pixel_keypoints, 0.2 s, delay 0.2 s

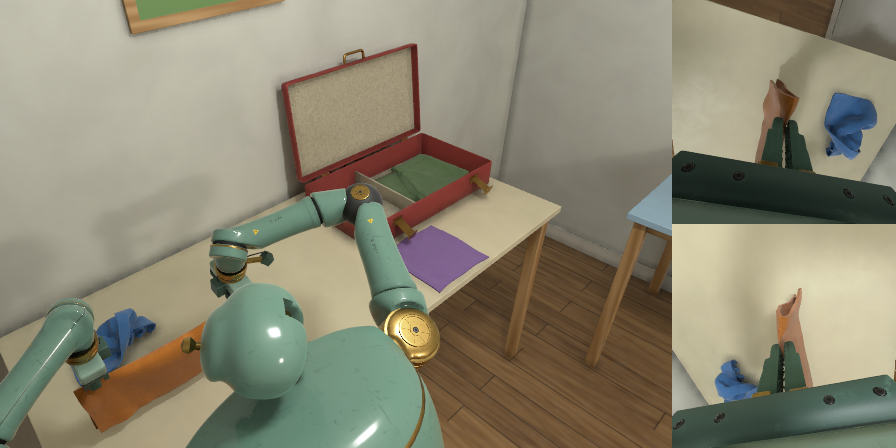R -243 189 1203, -11 69 72, 64 60 -48, 4. L -493 320 1034, -13 70 70, -64 -60 48, 5. Base. Camera 1037, -4 -82 -57

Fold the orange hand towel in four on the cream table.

R395571501395614499399621502 L247686501256724502262741499 B504397499
